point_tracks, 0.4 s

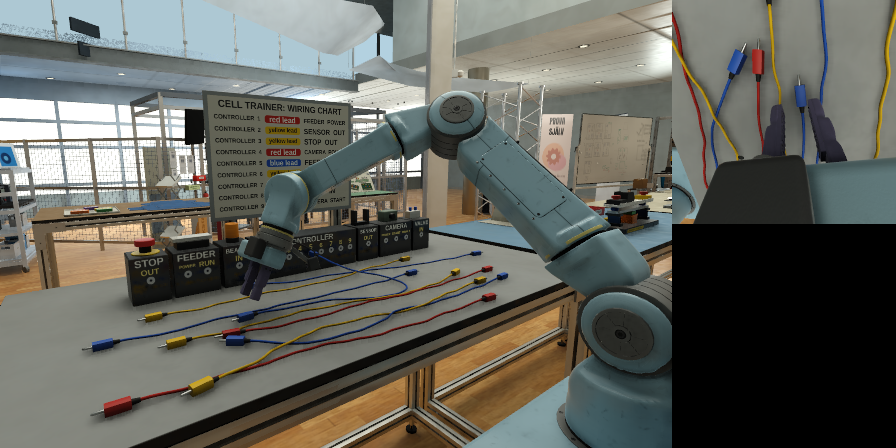R -147 124 688, -33 93 -15, -67 -11 74, 25. Base. Camera 293, -1 -99 -17
0: (277.0, 229.7, 0.707)
1: (260.2, 294.7, 0.672)
2: (247.7, 288.7, 0.705)
base: (0.000, 0.000, 0.000)

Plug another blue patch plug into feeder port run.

0: (275.6, 232.1, 0.708)
1: (258.5, 297.1, 0.673)
2: (246.3, 290.9, 0.706)
